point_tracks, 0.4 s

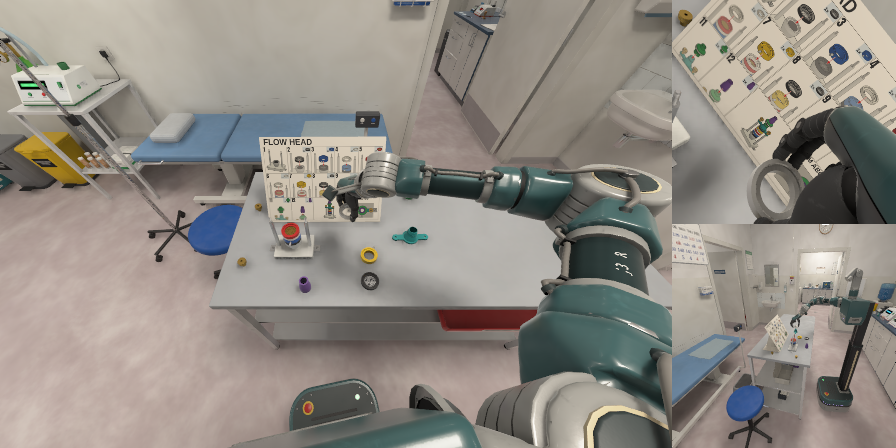R 33 -43 643, 0 62 78, -39 -72 57, 49, tips 16 12 125, 24 76 125, 6 77 125, -10 42 56, -22 42 51. Base. Head -10 52. Camera 1516, 0 -62 -78
0: (348.7, 175.1, 0.549)
1: (351.8, 216.6, 0.623)
2: (341.7, 200.2, 0.663)
3: (0.016, 0.012, 0.125)
4: (0.024, 0.076, 0.125)
5: (0.006, 0.077, 0.125)
6: (-0.010, 0.042, 0.056)
7: (-0.022, 0.042, 0.051)
base: (0.000, 0.000, 0.000)
head: (-0.174, 0.899)

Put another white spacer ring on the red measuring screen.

0: (298.7, 169.5, 0.525)
1: (308.1, 211.1, 0.604)
2: (300.5, 198.3, 0.634)
3: (0.016, 0.026, 0.123)
4: (0.023, 0.070, 0.125)
5: (0.006, 0.070, 0.124)
7: (-0.021, 0.041, 0.051)
